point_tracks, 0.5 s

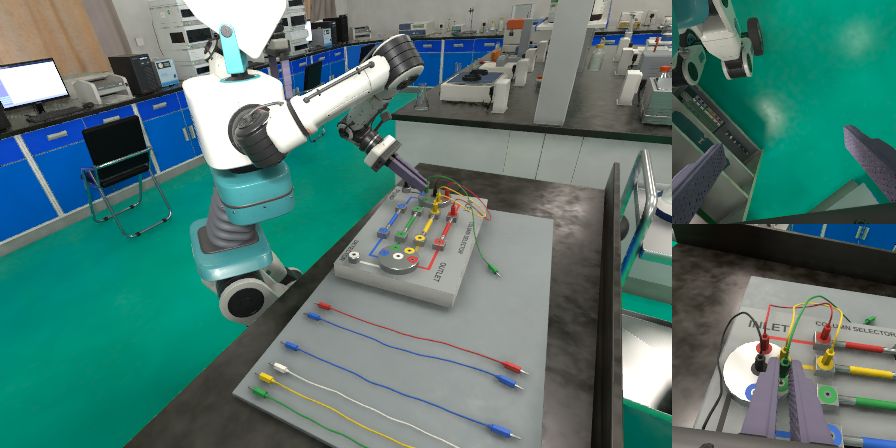R 239 -107 992, 76 64 -5, -47 50 -73, 11. L -186 -465 1263, 9 85 52, -41 -45 79, 128. Base. Camera 558, -8 -85 -52
0: (388.0, 156.6, 0.998)
1: (423.3, 181.9, 1.003)
2: (420.0, 186.6, 0.980)
10: (276.2, 52.9, 1.200)
11: (276.1, 87.2, 1.321)
12: (288.5, 93.9, 1.204)
base: (0.000, 0.000, 0.000)

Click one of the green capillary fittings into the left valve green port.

0: (388.7, 160.3, 1.002)
1: (423.2, 186.2, 1.003)
2: (421.1, 189.3, 0.989)
